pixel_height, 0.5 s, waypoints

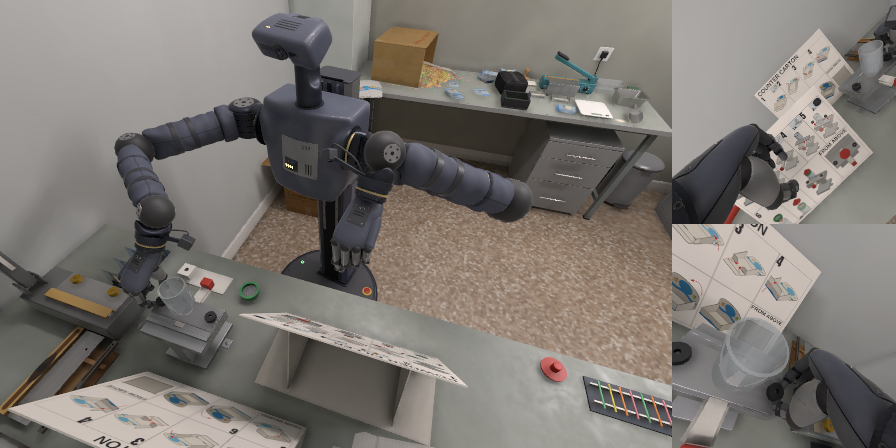R -427 660 393, 0 100 1, -49 1 -87, 7, tips 13 31 124, 16 60 125, 7 44 63, -10 43 56, -22 41 51. L 24 496 387, 0 100 0, 47 0 88, 18, tips 16 -24 124, 15 -70 125, 6 -44 74, -10 -40 66, -21 -39 60. Base. Camera 811, 0 72 70, 100 0 0

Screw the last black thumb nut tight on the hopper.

R159298154500454500511t501492500i500509500m500499505r500498504l501498503 L346259314500500500500t500500500i500500499m500500500r500500499l500500500 B500500501
